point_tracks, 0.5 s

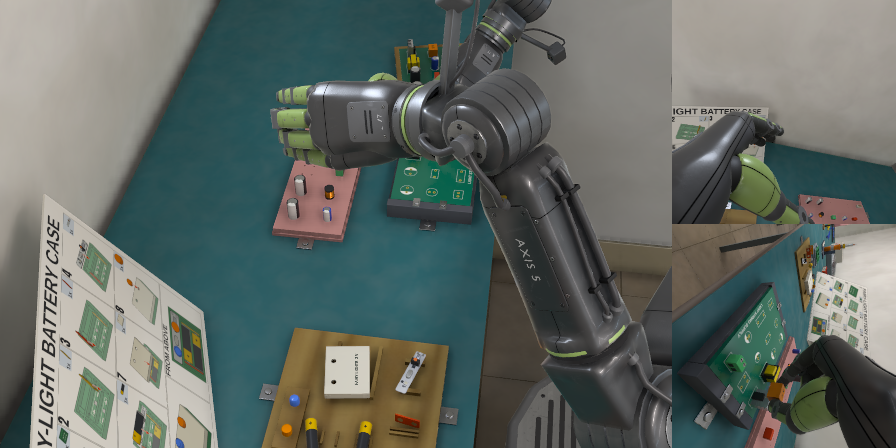R 158 -174 1496, -62 46 63, -18 70 -69, 6, tips 15 33 124, 16 62 126, 7 45 63, -10 42 56, -22 41 51. L 9 -121 909, -4 -20 98, 99 -10 1, 96, tips 15 12 123, 21 -106 124, 4 -106 125, -13 -107 122, -28 -104 102. Base. Camera 1022, -5 -70 -71
0: (490.6, 69.5, 1.420)
1: (436.4, 107.6, 1.505)
2: (434.6, 117.8, 1.487)
3: (0.015, 0.033, 0.124)
4: (0.016, 0.062, 0.126)
5: (0.007, 0.045, 0.063)
6: (-0.010, 0.042, 0.056)
7: (-0.022, 0.041, 0.051)
10: (351.2, 106.7, 0.792)
11: (404.9, 90.2, 0.910)
12: (284.4, 102.1, 0.908)
13: (0.015, 0.012, 0.123)
14: (0.021, -0.106, 0.124)
15: (0.004, -0.106, 0.125)
16: (-0.013, -0.107, 0.122)
17: (-0.028, -0.104, 0.102)
base: (0.000, 0.000, 0.000)

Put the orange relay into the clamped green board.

0: (497.5, 83.2, 1.435)
1: (443.4, 121.4, 1.518)
2: (442.1, 129.3, 1.504)
3: (0.016, 0.042, 0.122)
4: (0.017, 0.053, 0.123)
7: (-0.021, 0.041, 0.052)
10: (350.3, 106.9, 0.792)
11: (404.2, 90.4, 0.910)
12: (283.7, 102.4, 0.909)
